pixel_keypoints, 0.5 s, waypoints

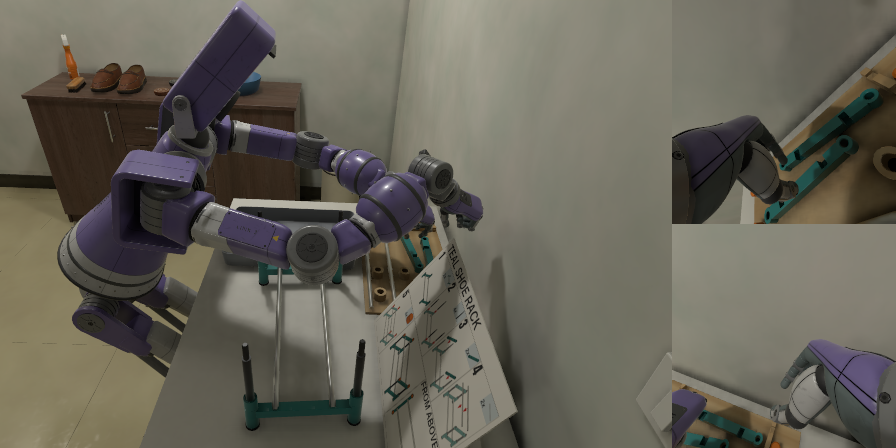R 287 -2 1091, -4 55 84, 100 5 2, 15, tips 15 26 124, 15 68 126, 6 43 74, -10 40 66. L 229 32 1324, -10 59 80, -99 5 -15, 16, tips 15 -25 125, 15 -68 126, 7 -44 74, -10 -40 66. Base. Camera 830, 4 -83 -56

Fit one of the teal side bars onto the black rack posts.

R632453500611498501624499500t500500500i500500500m500500501r500499500 L582494533569529531578528530t500500500i500500500m500500500r500499499
